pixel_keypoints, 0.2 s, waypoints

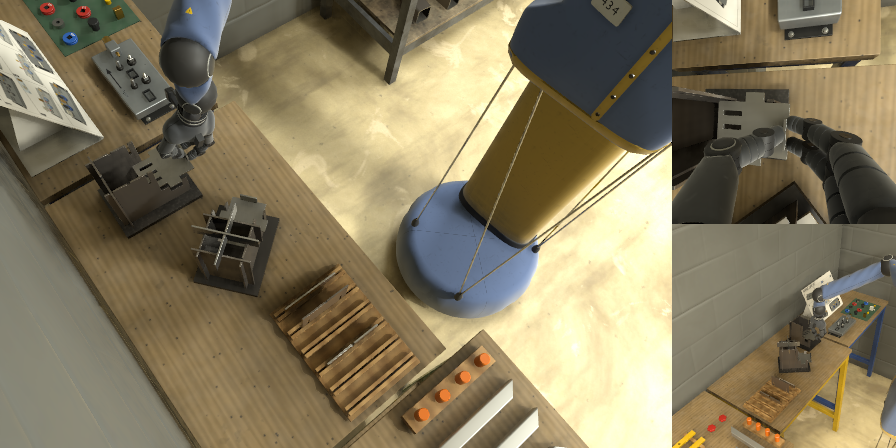R -354 -170 1231, -35 29 89, 79 -42 45, 0, tips 0 -9 175, 15 11 178, -15 13 178. Base. Camera 1187, 8 -41 -91

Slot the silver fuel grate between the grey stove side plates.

R352355499343393498350388498t500519490i500483492m500479491 B500500500
